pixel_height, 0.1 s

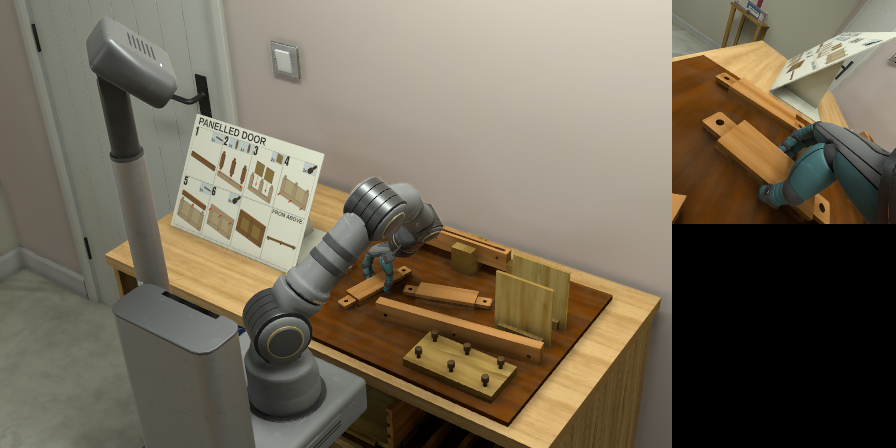R 11 1239 1692, -12 99 -9, -61 0 79, 41, tips 13 10 105, 20 63 106, 6 63 106. Base. Camera 1269, -3 54 84, 100 6 0

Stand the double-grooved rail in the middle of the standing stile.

R377271055500500499483t501521496i499491498m500492497 B500500500
